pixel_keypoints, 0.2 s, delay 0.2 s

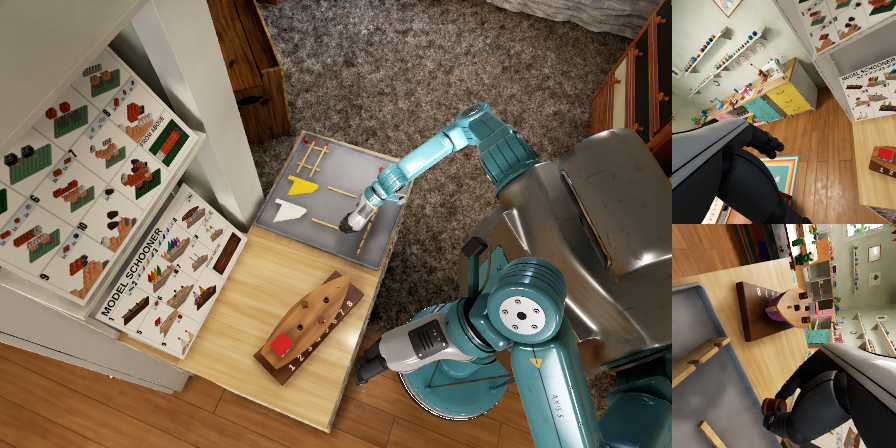R 25 -2 1305, -52 16 84, -43 80 -42, 6, tips 16 32 124, 15 61 125, 7 44 64. L 90 184 584, 0 47 88, 94 -29 15, 96, tips 15 12 123, 21 -106 124, 4 -106 125. Base. Camera 1273, 0 -47 -88

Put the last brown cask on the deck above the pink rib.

R530524458506537453505544455t501509497i502492498m500500500 L577665501
